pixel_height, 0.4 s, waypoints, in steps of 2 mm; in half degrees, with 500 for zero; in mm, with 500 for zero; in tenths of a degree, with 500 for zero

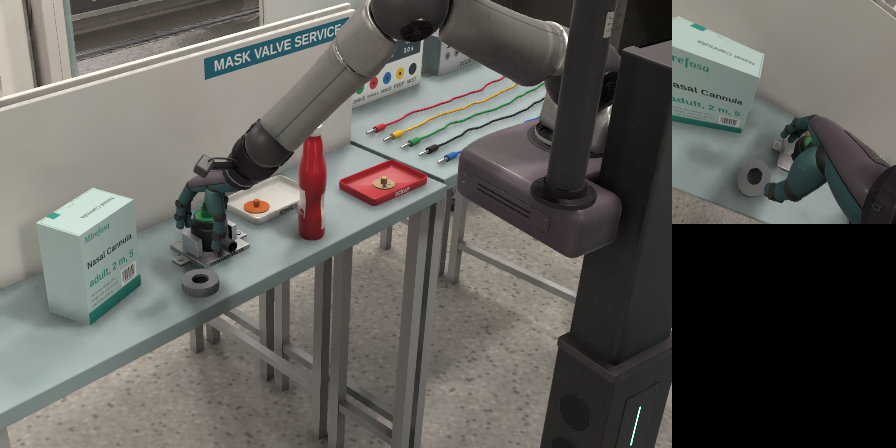R -207 792 1350, -16 98 -9, -69 -5 72, 73, tips 15 3 124, 24 91 125, 6 91 125, -10 40 66, -21 39 59. Base. Camera 1784, 1 50 87, 100 -3 0

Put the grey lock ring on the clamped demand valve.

R199270465512474483501t500500500i500500500m500499500r500500499l500500500
